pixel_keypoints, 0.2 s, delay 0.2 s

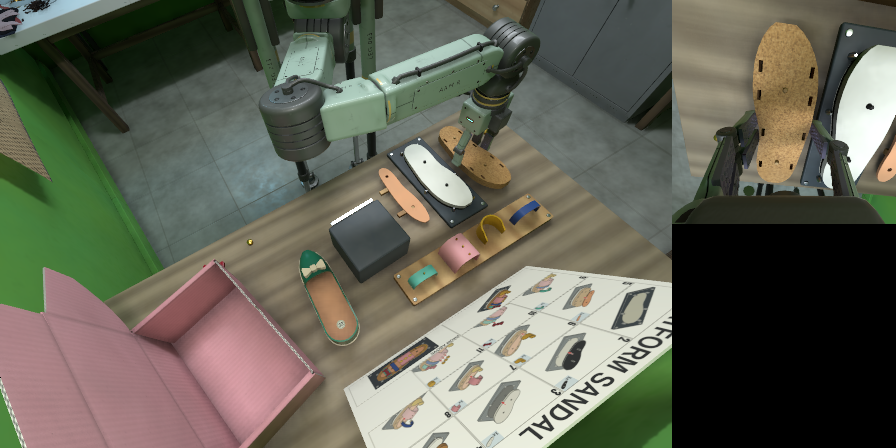R 305 -168 741, 11 47 87, -79 58 -21, 66. Base. Camera 1441, -11 -47 -88

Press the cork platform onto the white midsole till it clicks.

R628316421627370432601398434 B500500500
